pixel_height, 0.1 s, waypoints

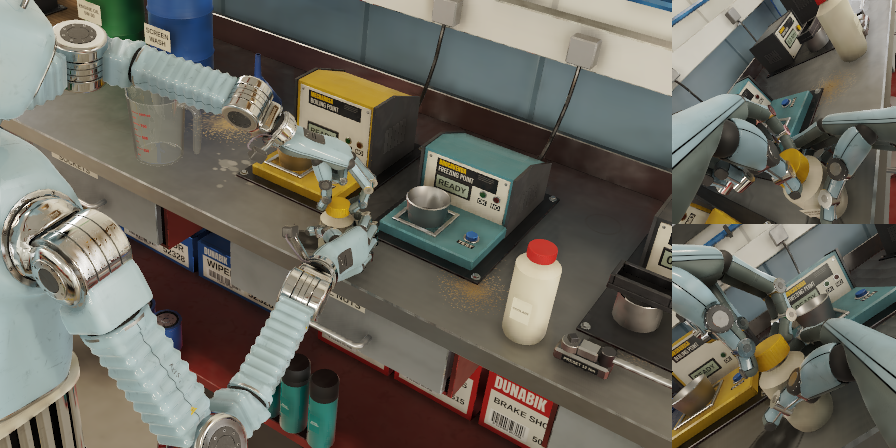R 42 898 1295, -51 29 81, 85 -2 53, 55, tips 16 56 128, 25 127 127, 7 129 128, -11 131 123, -28 126 106. L 53 844 1292, -1 100 0, -99 -1 -11, 36, tips 16 -63 127, 26 -116 127, 6 -116 128, -10 -65 57, -22 -62 51. Camera 950, 3 57 82, 100 -6 0

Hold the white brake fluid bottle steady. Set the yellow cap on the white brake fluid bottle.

R329226052499499501484t500514499i499486499m500491499r500496499l500498500 L337201106500551499485t501484498i498512498m500512497r500500500l501499499
